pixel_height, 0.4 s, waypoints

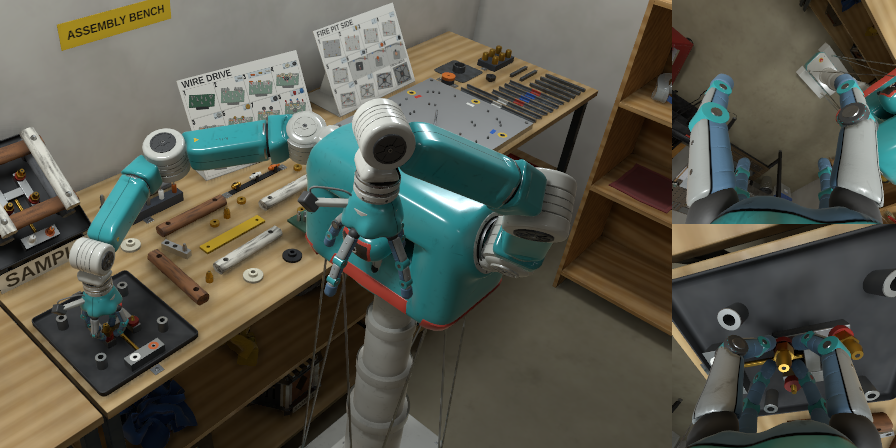R -435 1192 1102, 0 100 0, 18 0 98, 30, tips 0 -21 123, 21 0 123, 0 22 123, -21 0 123. L 85 664 758, 0 100 0, -72 0 69, 126, tips 0 73 123, 73 0 123, 0 -73 123, -73 0 123. Base. Camera 1240, 4 62 79, 100 -6 0

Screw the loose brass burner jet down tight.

R106329048500401500499t500500500i499500500m500499500r500500500 L366264576 B500500500
